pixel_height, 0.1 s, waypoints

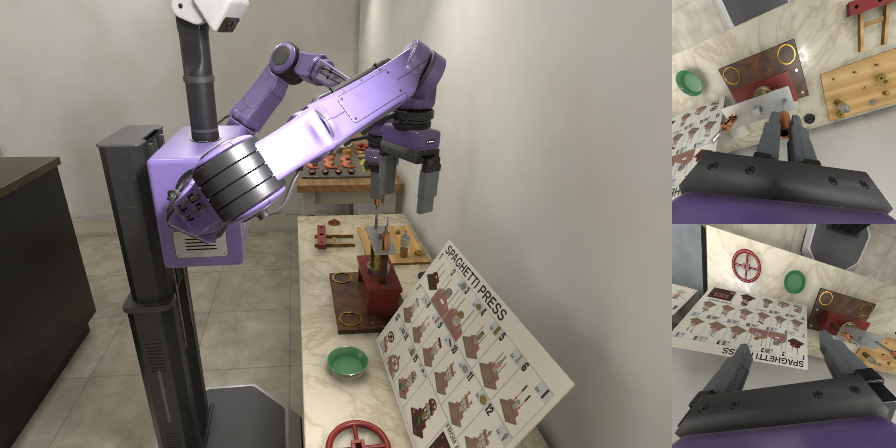R 126 261 699, 0 100 0, -51 0 86, 94. L 114 376 1030, 0 100 0, 41 0 91, 16. Base. Camera 673, 1 41 91, 100 -1 0

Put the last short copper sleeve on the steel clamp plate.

R404195412499499500500 L376209248500499500484 B500500501
